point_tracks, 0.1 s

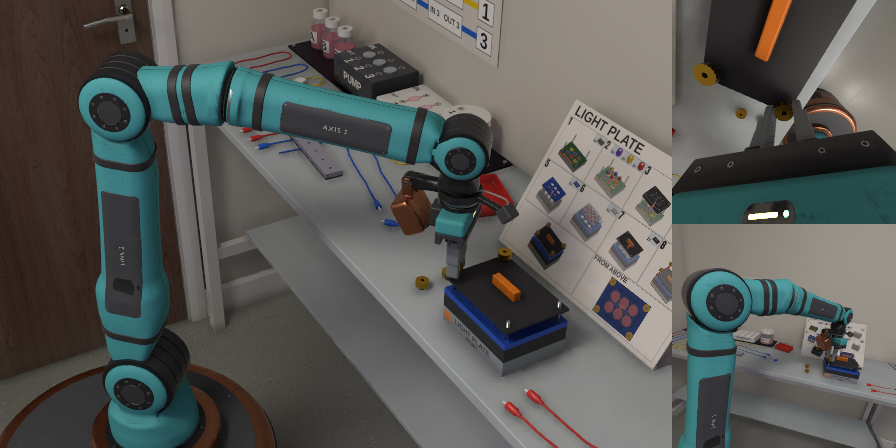R 199 68 1666, 2 83 56, -37 52 -77, 24. Base. Camera 1110, -2 -83 -56
0: (458.8, 202.9, 1.599)
1: (458.6, 256.6, 1.682)
2: (451.1, 271.2, 1.649)
base: (0.000, 0.000, 0.000)

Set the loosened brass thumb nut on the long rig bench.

0: (459.0, 199.8, 1.596)
1: (456.8, 257.6, 1.670)
2: (453.4, 264.3, 1.655)
